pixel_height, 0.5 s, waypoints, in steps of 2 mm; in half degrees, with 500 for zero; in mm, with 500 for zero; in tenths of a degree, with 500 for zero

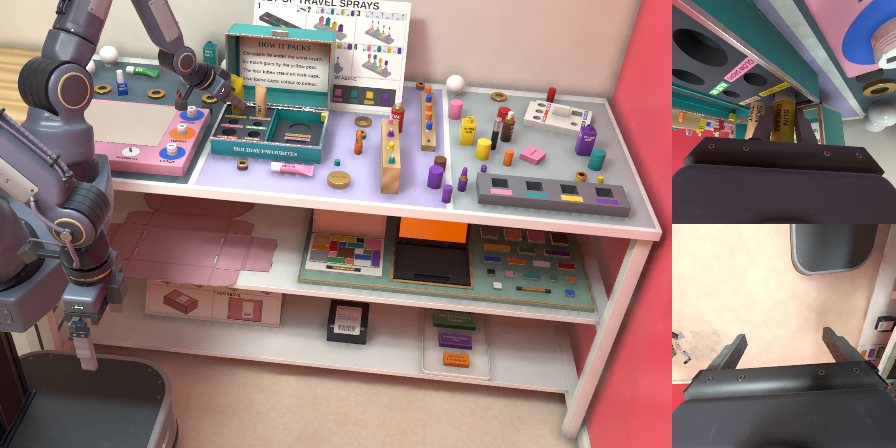R -317 821 785, 0 100 0, 8 0 100, 110. L -212 895 1676, 55 71 44, -63 0 78, 29. Base. Camera 1749, 3 61 80, 100 -5 0

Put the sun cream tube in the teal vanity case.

R102331464500500500500 L236106420500500500497
